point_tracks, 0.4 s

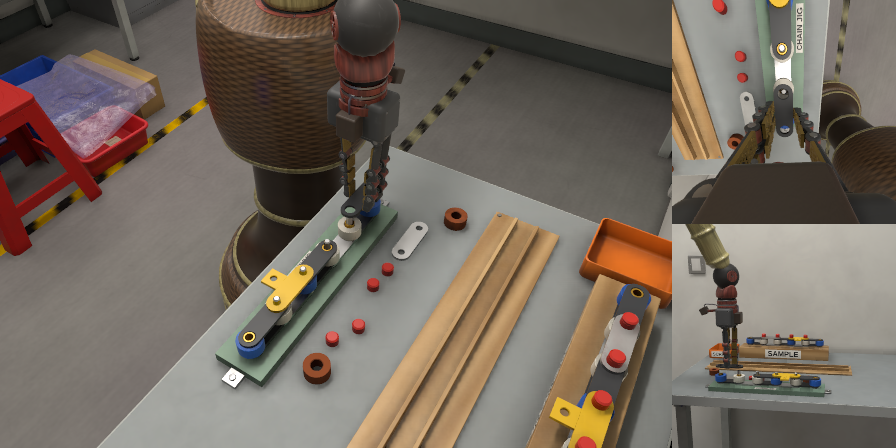R 40 -55 899, 1 70 72, -84 -38 39, 29. Base. Camera 1481, -1 -70 -72
0: (361.7, 125.8, 0.813)
1: (373.8, 193.8, 0.890)
2: (347.0, 182.6, 0.909)
base: (0.000, 0.000, 0.000)

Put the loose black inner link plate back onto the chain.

0: (361.6, 127.3, 0.815)
1: (370.4, 193.9, 0.894)
2: (349.9, 185.3, 0.909)
